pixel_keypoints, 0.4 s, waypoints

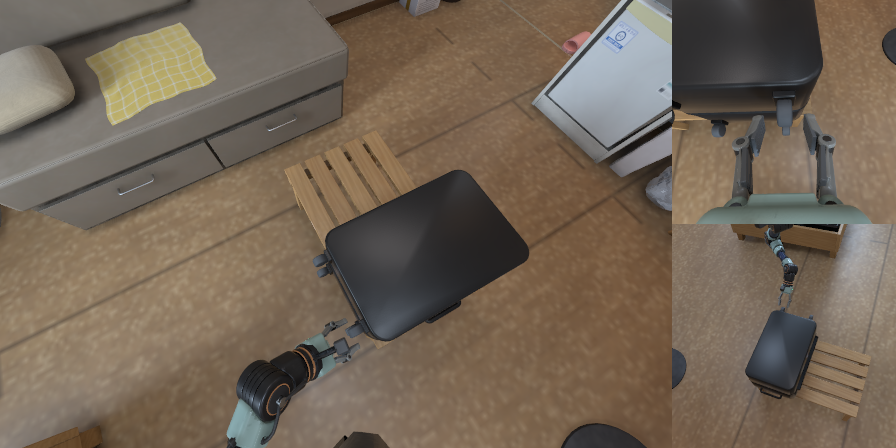R 26 266 626, 62 -5 78, 47 83 -32, 50. Base. Camera 1210, 0 -36 -93

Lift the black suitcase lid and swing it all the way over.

R485690542511639535524680536 B500500500
